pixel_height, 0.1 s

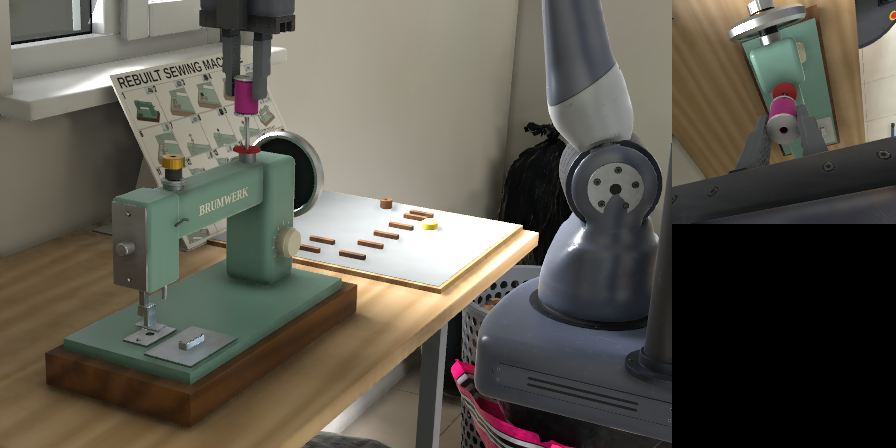R -103 241 1347, 0 100 0, 89 0 -46, 29. Base. Camera 558, 1 29 96, 100 -4 0

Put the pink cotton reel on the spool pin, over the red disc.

R246098303500500500472
